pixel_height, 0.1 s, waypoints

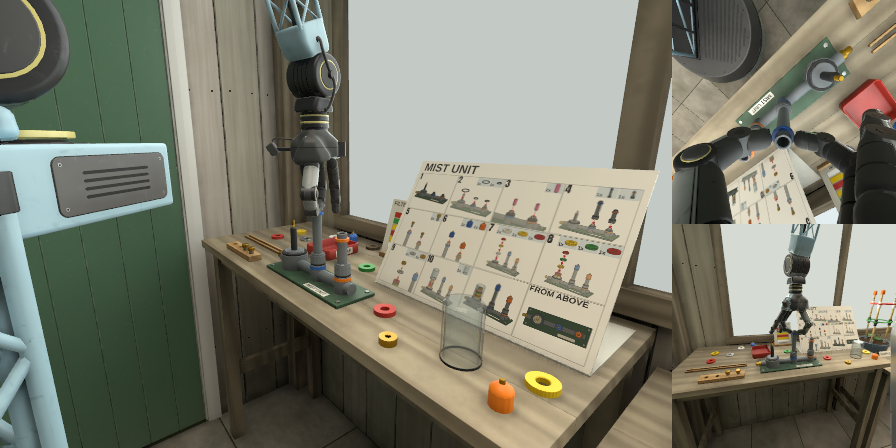R -45 152 763, -1 100 0, 14 0 99, 26, tips 0 -27 157, 30 108 170, 0 22 160, -30 94 176. Camera 312, 0 23 97, 100 1 0

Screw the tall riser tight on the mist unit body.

R297209167500500500513t500494500i500507495m500508500r500514493
